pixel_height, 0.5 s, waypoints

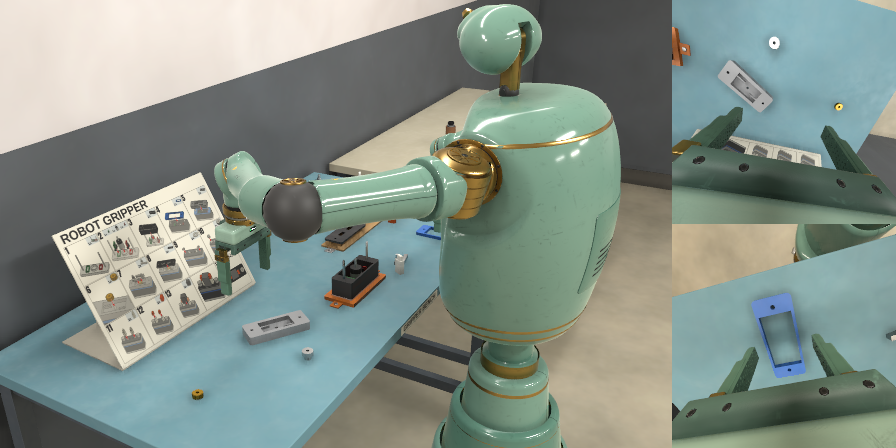R 284 800 1777, 0 100 1, -51 1 -86, 75. L -188 659 1224, -1 100 0, -53 0 -85, 110. Base. Camera 845, -1 41 91, 100 2 0

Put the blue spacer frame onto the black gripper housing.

R441230014500500500500 L245274187
